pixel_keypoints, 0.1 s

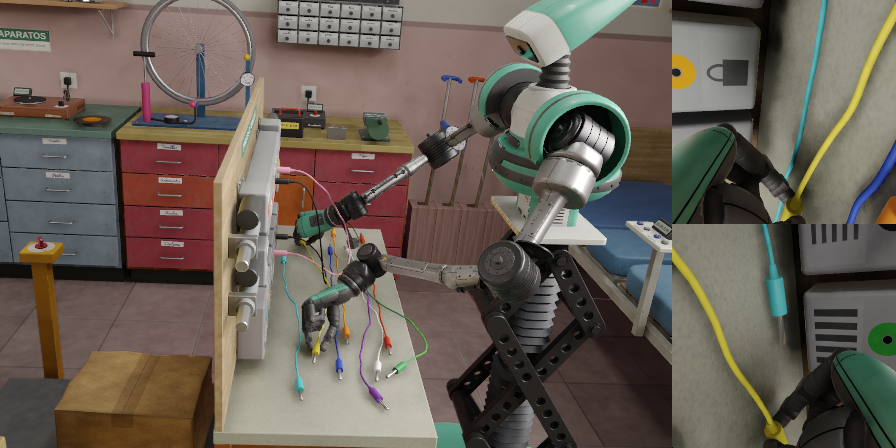R -95 54 1915, -25 44 86, -95 6 -31, 2, tips 15 34 124, 16 58 126, 7 44 67, -10 40 60, -21 40 54. L -42 258 1404, -10 92 -38, 99 8 -6, 3, tips 15 -33 124, 16 -57 126, 6 -44 65, -10 -41 58, -22 -41 52. Base. Camera 1590, 6 -93 -36

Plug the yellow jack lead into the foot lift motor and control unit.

R483487496475514495471514497t501508498i501492497m500500497r500501498l500500499 L491579502488659502480657502t501492498i501509497m500500499r500499499l500500500
